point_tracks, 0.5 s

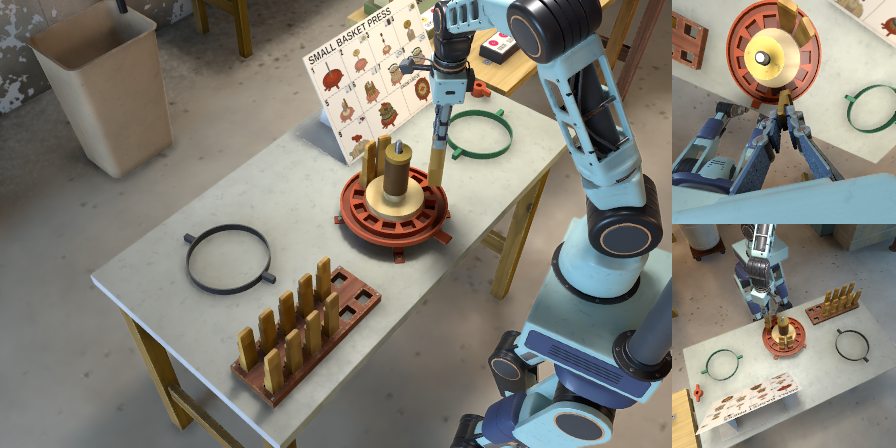R 220 -184 1376, 2 66 75, 0 -75 66, 11. Base. Camera 1176, -1 -65 -76
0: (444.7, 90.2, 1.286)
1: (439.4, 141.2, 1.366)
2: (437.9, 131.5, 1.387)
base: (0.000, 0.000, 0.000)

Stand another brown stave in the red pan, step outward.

0: (406.8, 74.7, 1.341)
1: (402.4, 122.6, 1.426)
2: (403.5, 116.7, 1.439)
